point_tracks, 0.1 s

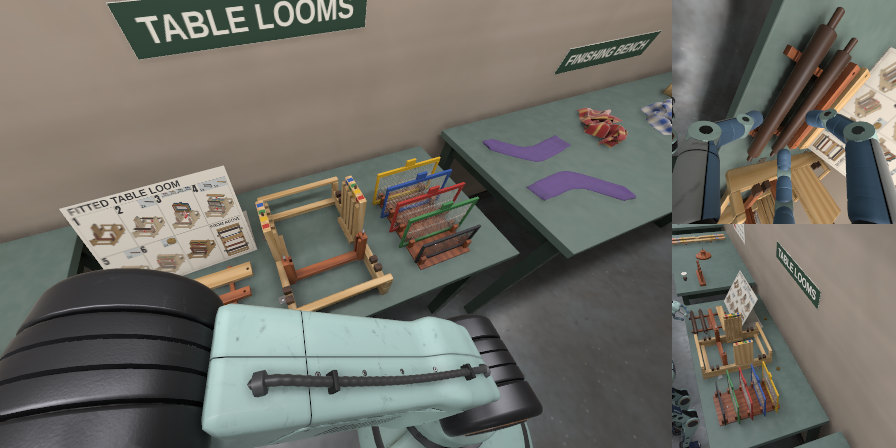R -323 336 598, -21 4 98, -30 -95 -2, 56, tips 0 -36 146, 31 18 147, -31 18 147. Base. Head -31 54. Camera 779, 0 -59 -81
0: (177.0, 398.2, 0.480)
1: (202.4, 381.3, 0.598)
2: (192.5, 350.8, 0.597)
3: (0.000, -0.036, 0.146)
4: (0.031, 0.018, 0.147)
5: (-0.031, 0.018, 0.147)
base: (0.000, 0.000, 0.000)
head: (-0.545, 0.946)

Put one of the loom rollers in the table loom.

0: (177.6, 396.9, 0.482)
1: (203.0, 380.6, 0.600)
2: (192.9, 349.8, 0.599)
4: (0.032, 0.019, 0.147)
